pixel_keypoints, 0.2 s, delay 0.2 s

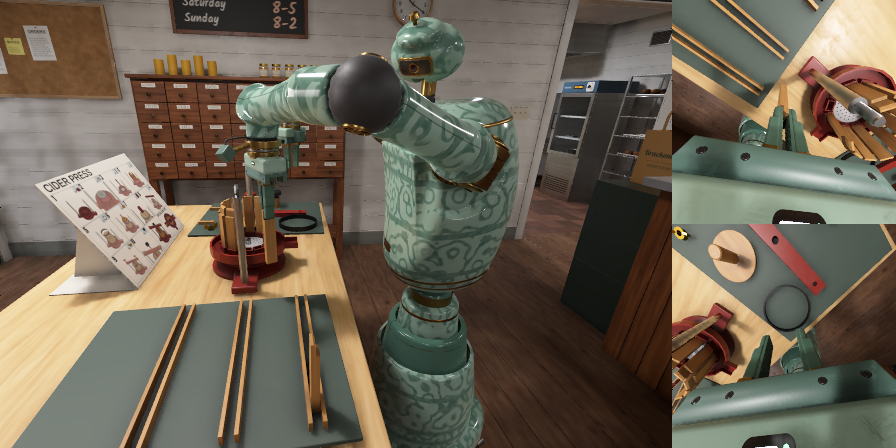R -152 -208 1130, -2 94 35, 49 -29 82, 34. L -147 -26 703, -1 94 35, -56 -30 78, 6. Base. Camera 442, 2 -93 -36

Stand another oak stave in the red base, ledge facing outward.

R454355500451411500460408500 L415390601418464594418468600 B500500500
